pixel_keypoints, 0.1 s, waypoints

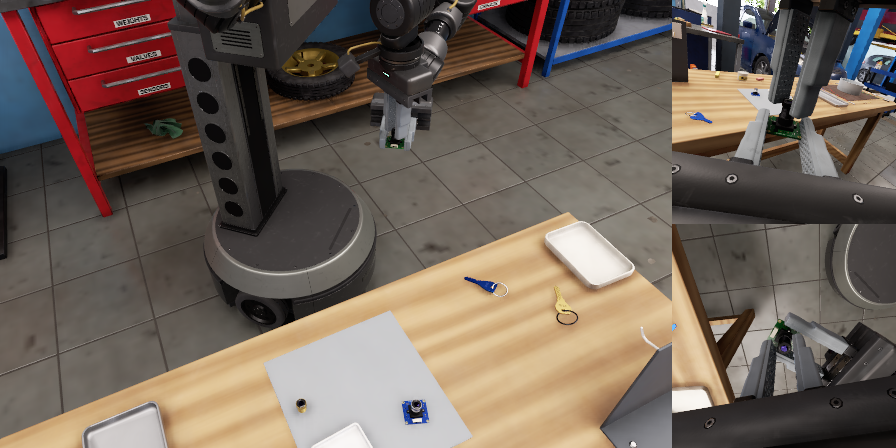R 102 -164 879, 4 71 71, -52 -59 62, 19. L 104 -144 903, -20 70 -69, -98 -11 17, 31. Camera 1393, -4 -71 -71

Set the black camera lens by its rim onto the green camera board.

R562257500568361503550349497 L565320500545374499572376500
